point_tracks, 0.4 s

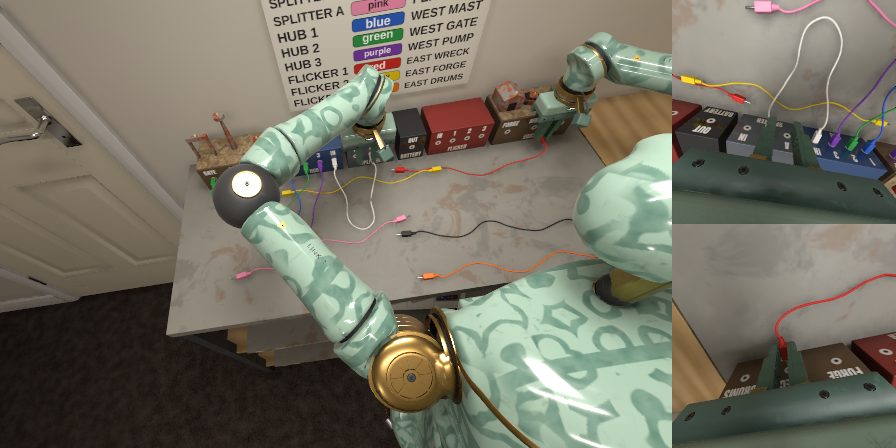R 519 -225 815, 9 45 89, -99 16 2, 11. L 73 -157 769, 7 36 93, -99 16 2, 22. Base. Camera 692, -9 -50 -86
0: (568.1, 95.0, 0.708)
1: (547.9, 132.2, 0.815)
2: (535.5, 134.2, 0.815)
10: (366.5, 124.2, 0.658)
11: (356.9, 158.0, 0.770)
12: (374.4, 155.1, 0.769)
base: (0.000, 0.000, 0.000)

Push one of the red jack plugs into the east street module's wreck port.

0: (566.7, 93.3, 0.712)
1: (544.6, 130.9, 0.818)
2: (536.7, 132.1, 0.819)
10: (366.4, 124.2, 0.658)
11: (356.9, 158.0, 0.770)
12: (374.4, 155.2, 0.769)
